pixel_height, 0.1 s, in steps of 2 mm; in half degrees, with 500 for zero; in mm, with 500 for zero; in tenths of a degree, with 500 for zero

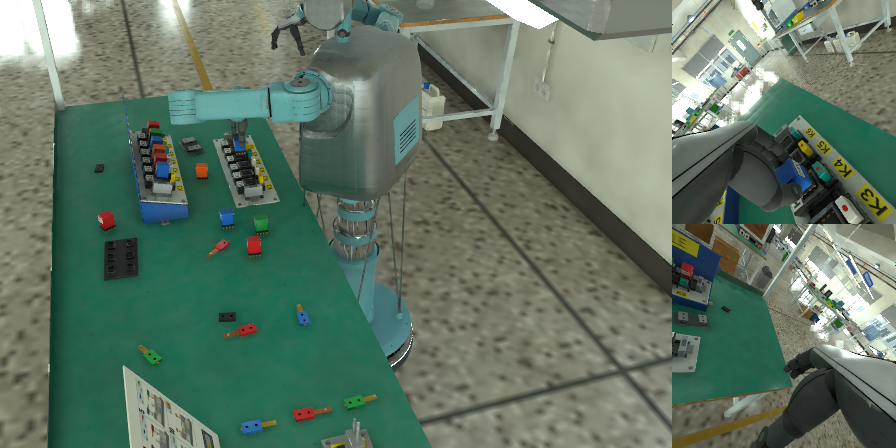R -141 917 2290, 0 100 0, -89 0 46, 96, tips 15 -11 123, 21 104 124, 4 105 125. L -284 1107 1968, 0 100 0, 31 0 -95, 25, tips 14 -26 124, 21 -65 125, 4 -66 125. Base. Camera 1993, 2 59 81, 100 -3 0

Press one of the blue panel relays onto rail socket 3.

Rt499499500m500501500 L239141440499498500485t503475492i499515495m500508497 B500500500
